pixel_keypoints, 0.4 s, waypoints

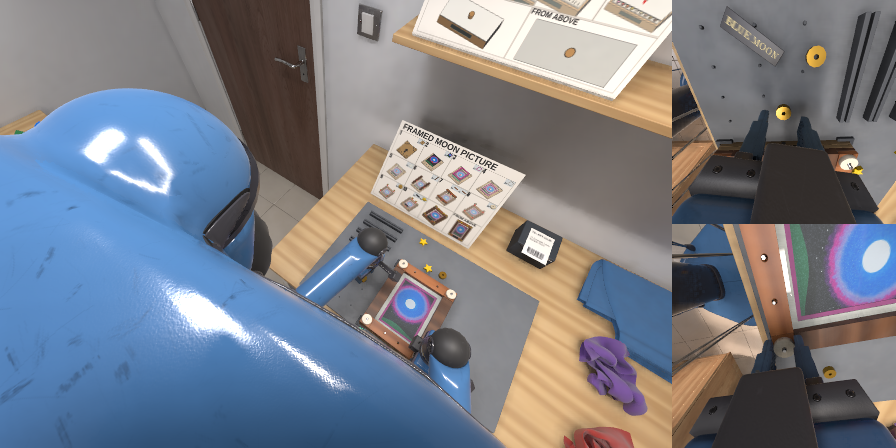R 225 362 713, 0 51 86, 60 -68 41, 29. L 90 159 838, 0 51 86, 76 -56 33, 43. Base. Camera 862, 0 -51 -86

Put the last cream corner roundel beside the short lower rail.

R594690507579701514582691497 L531551500534563500520582500 B500500500
